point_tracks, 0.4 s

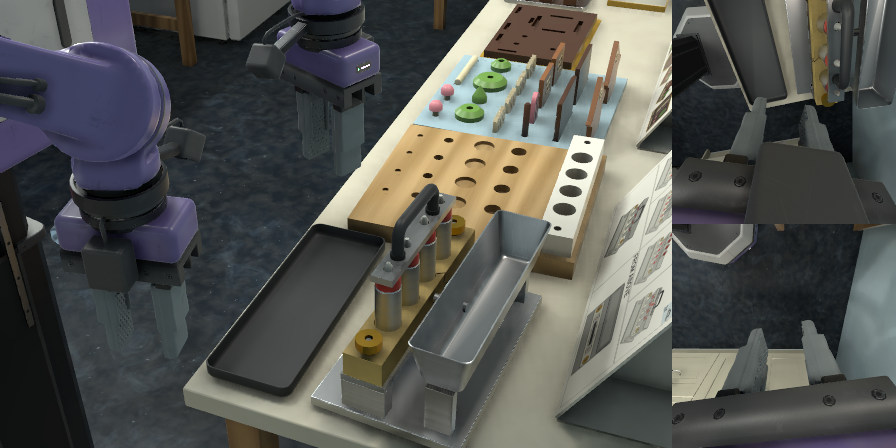R -154 89 756, 2 82 57, 97 11 -20, 37. L -4 -72 926, 3 82 57, 67 40 -62, 36. Base. Camera 724, -3 -82 -57
0: (123.9, 209.4, 0.687)
1: (113.9, 327.3, 0.761)
2: (179.0, 336.5, 0.750)
10: (326.3, 38.2, 0.858)
11: (349.8, 160.9, 0.908)
12: (312.0, 141.0, 0.943)
base: (0.000, 0.000, 0.000)

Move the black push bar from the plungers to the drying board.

0: (207.4, 206.7, 0.705)
1: (212.3, 306.4, 0.795)
2: (234.6, 346.7, 0.753)
10: (350.7, 42.2, 0.858)
11: (381.0, 152.3, 0.928)
12: (325.1, 156.2, 0.925)
